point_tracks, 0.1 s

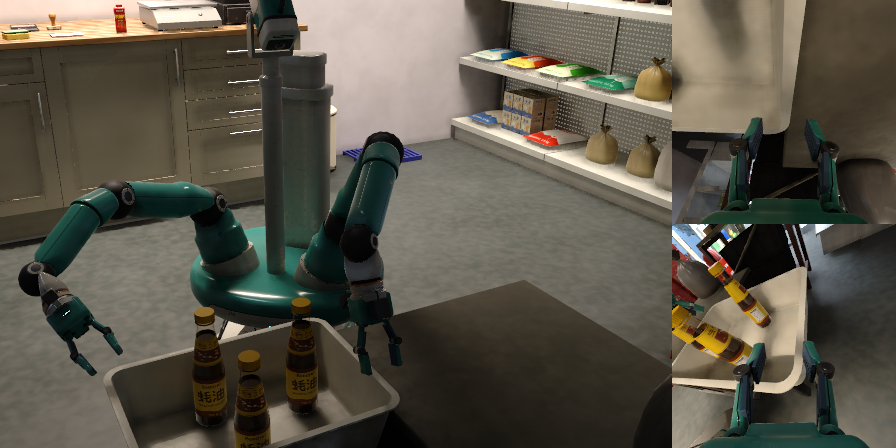R -443 253 1349, 69 61 -39, -72 59 -35, 48. L 86 266 1358, 18 98 2, 88 -17 44, 54. Camera 863, 1 -92 -39
0: (67.0, 314.5, 1.396)
1: (116.3, 344.6, 1.361)
2: (86.3, 368.2, 1.337)
10: (368.7, 300.8, 1.355)
11: (396.5, 357.5, 1.374)
12: (363.2, 367.5, 1.342)

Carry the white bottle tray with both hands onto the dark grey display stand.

0: (68.6, 318.4, 1.399)
1: (117.8, 348.6, 1.364)
2: (87.9, 372.1, 1.340)
10: (368.8, 304.5, 1.357)
11: (396.5, 361.1, 1.376)
12: (363.2, 371.2, 1.344)
